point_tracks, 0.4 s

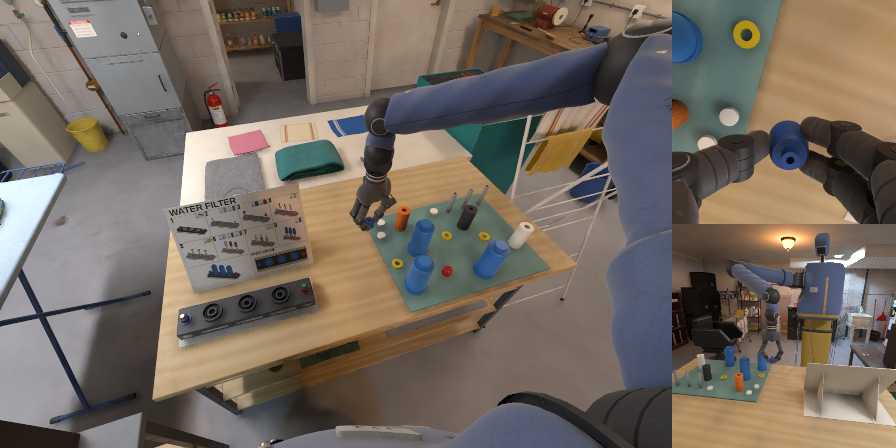R 114 -12 935, 1 66 75, -86 39 -34, 21, tips 0 -21 176, 15 22 178, -15 23 178. Head -9 48. Camera 878, 0 -67 -74
0: (372.9, 192.3, 0.845)
1: (374.5, 216.9, 0.942)
2: (364.4, 221.8, 0.928)
3: (0.000, -0.021, 0.176)
4: (0.015, 0.022, 0.178)
5: (-0.015, 0.023, 0.178)
head: (-0.161, 0.835)

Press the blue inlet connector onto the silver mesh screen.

0: (339.3, 204.1, 0.816)
1: (342.4, 229.1, 0.911)
2: (335.5, 232.6, 0.901)
3: (0.000, 0.004, 0.164)
4: (0.015, 0.001, 0.170)
5: (-0.015, 0.003, 0.170)
head: (-0.160, 0.833)
